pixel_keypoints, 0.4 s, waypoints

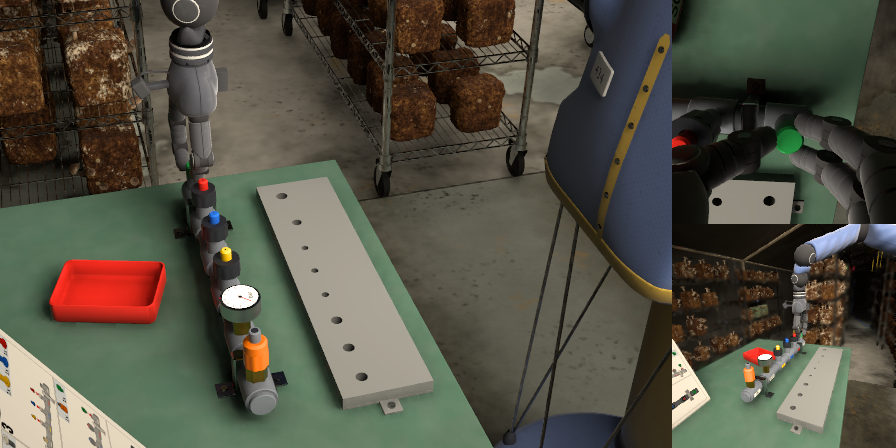R -209 -89 1482, -6 79 61, -31 -59 74, 12, tips 0 -17 174, 15 18 177, -15 16 177. Camera 862, 1 -82 -58

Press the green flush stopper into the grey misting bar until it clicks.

R357301499360412502358401496t500534481i500470486m500471486
